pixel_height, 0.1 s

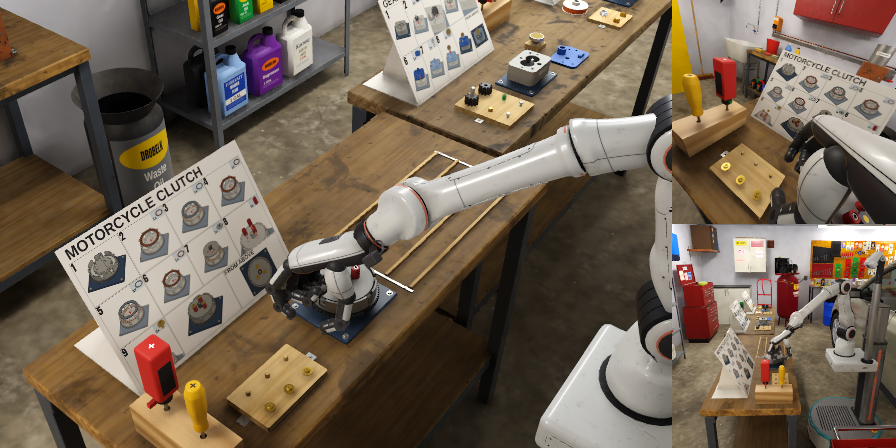R -50 1002 910, -17 94 -30, -91 -3 40, 29, tips 22 29 160, 24 96 157, 9 62 106, -14 57 93, -30 55 84. Base. Camera 1108, 0 65 76, 100 0 0

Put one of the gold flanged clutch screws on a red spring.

R298336099509496496488t503511495i501497500m500500500r500500500l500500500 B500500500
